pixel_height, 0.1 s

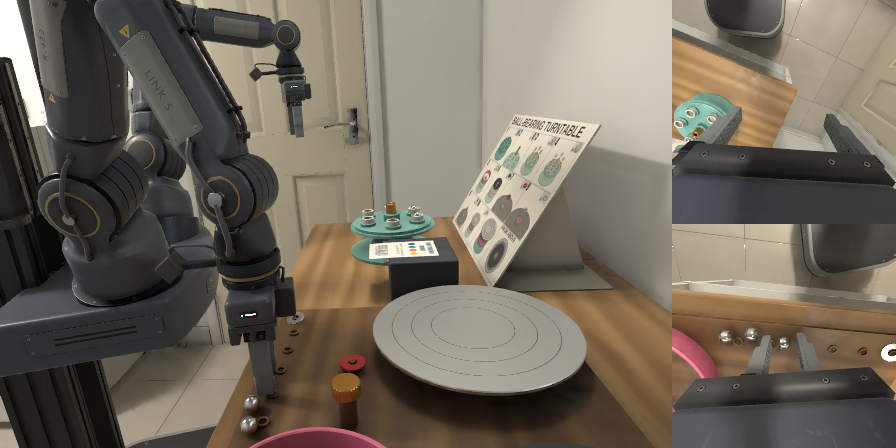R -110 302 437, 0 100 0, -10 0 100, 33. L -106 63 1107, 0 100 0, -20 0 98, 110. Base. Camera 329, -2 28 96, 100 8 0

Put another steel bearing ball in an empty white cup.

R265371027500500500470 L296130267500500500500 B500500500
